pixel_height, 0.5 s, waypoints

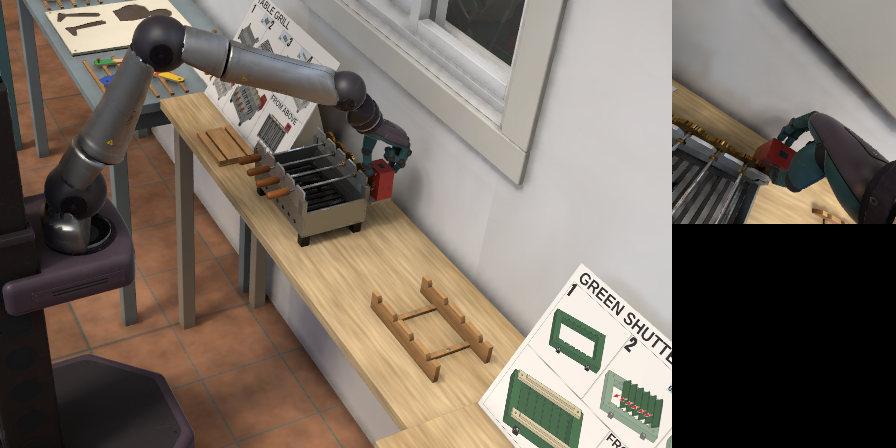R 179 1019 1586, 1 100 0, 88 0 48, 42, tips 14 18 124, 24 75 126, 7 74 125, -10 40 59, -22 40 55. Base. Camera 1171, 5 59 80, 100 -8 0

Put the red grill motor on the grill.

R375147201500500500517t500490500i500510499m500511500r500501505l501499504 B500500500
